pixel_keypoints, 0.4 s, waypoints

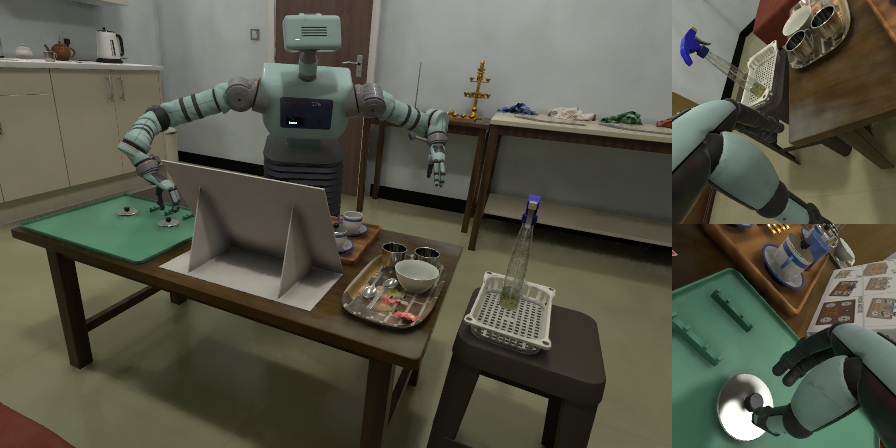R -515 -48 1258, -6 93 36, 91 20 -35, 32, tips 13 17 105, 18 62 105, 3 62 106. L 324 -149 1363, -6 93 36, -10 -37 93, 81, tips 13 11 103, 18 -89 104, 3 -89 105. Base. Camera 497, 6 -93 -36

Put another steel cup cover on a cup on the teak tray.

R330433509326487510341492507t500500500m500499500 L601378500591426500601438500t500499500i500501500m500500500 B500500500
